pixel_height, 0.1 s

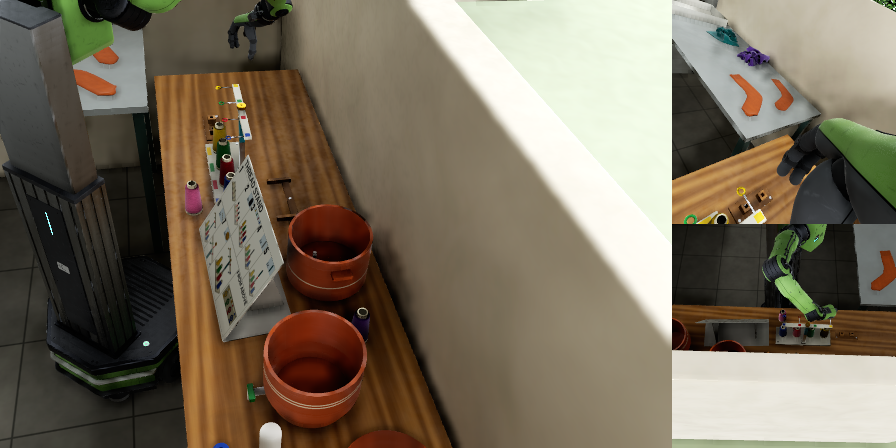R -193 890 1661, -11 99 -3, -69 -6 72, 60, tips 15 9 124, 24 84 125, 6 84 125, -10 40 66. Camera 1316, 6 69 72, 100 -9 0

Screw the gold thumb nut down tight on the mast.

done
